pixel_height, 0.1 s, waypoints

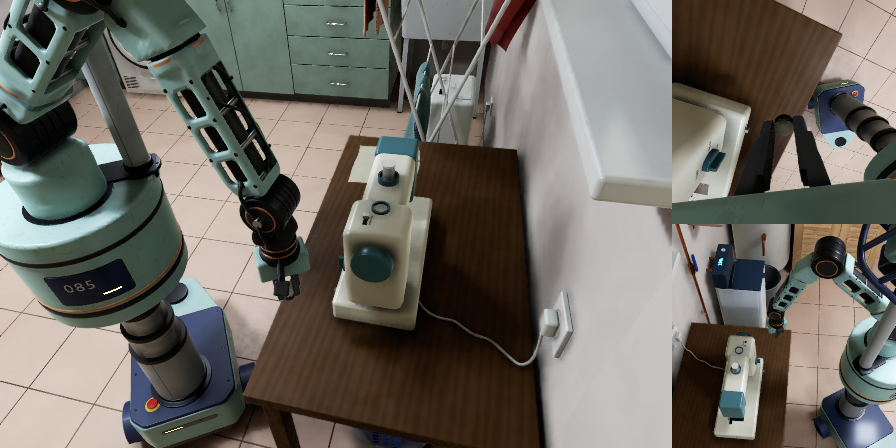R -124 673 525, 0 100 0, -95 0 -30, 19. Camera 829, -4 68 73, 100 5 0

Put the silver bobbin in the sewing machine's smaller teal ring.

R305247239501543500481
